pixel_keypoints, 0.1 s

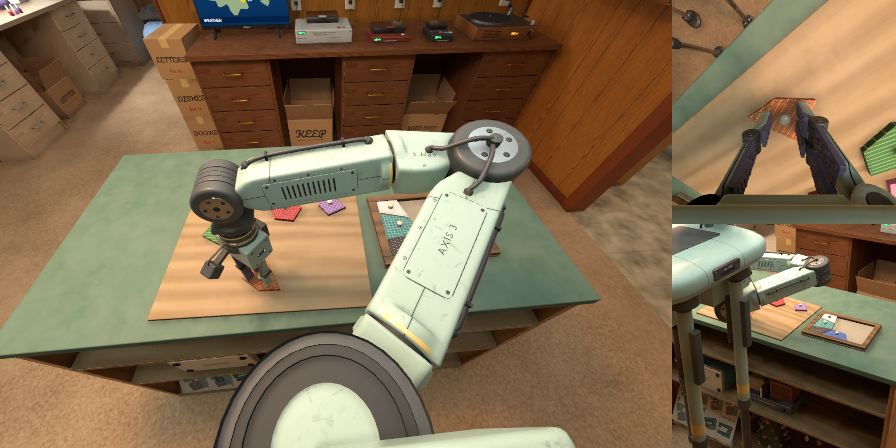R -166 109 558, 0 63 77, -84 -42 34, 30. Base. Head -5 51. Camera 542, 0 -63 -78

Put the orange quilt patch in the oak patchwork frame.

R409526500429579506418568495 E500500
